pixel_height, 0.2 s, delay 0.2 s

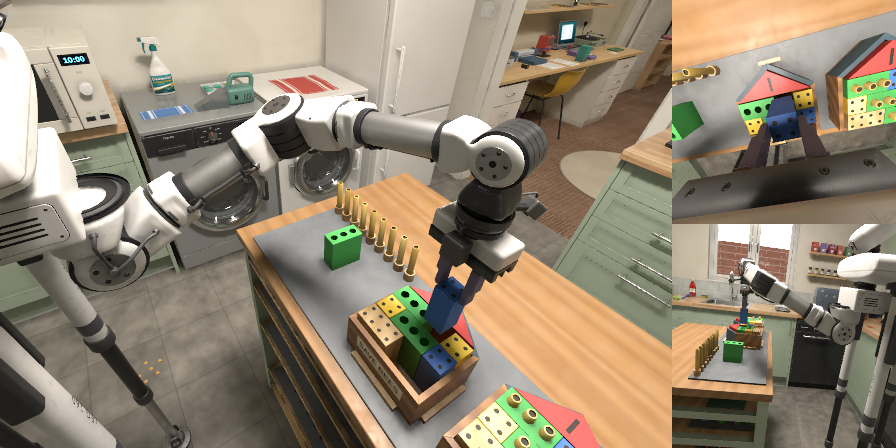R 196 395 343, 0 100 0, 54 0 -84, 38. Base. Camera 606, 2 63 78, 100 -4 0

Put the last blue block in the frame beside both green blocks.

R453290199500499500491 B500500500
